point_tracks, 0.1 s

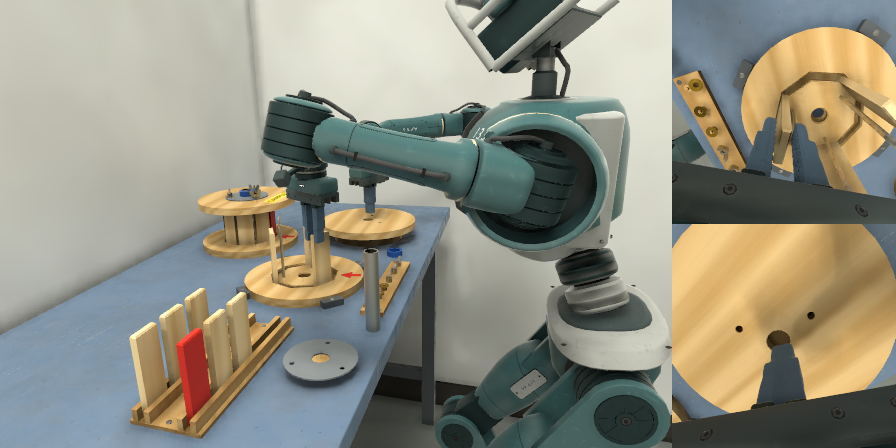R 95 -43 1374, 5 96 28, 73 -23 65, 0. L -43 23 1005, 5 96 28, -66 -18 73, 18. Base. Camera 424, -5 -96 -28
0: (367.9, 164.4, 1.340)
1: (366.7, 208.2, 1.367)
2: (371.6, 206.7, 1.380)
10: (309.7, 175.8, 0.972)
11: (307.8, 232.5, 1.019)
12: (319.5, 236.1, 0.991)
base: (0.000, 0.000, 0.000)

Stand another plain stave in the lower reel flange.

0: (368.0, 164.3, 1.340)
1: (366.8, 208.1, 1.367)
2: (371.7, 206.6, 1.380)
10: (308.7, 159.3, 0.963)
11: (305.3, 216.9, 1.014)
12: (320.2, 221.0, 0.979)
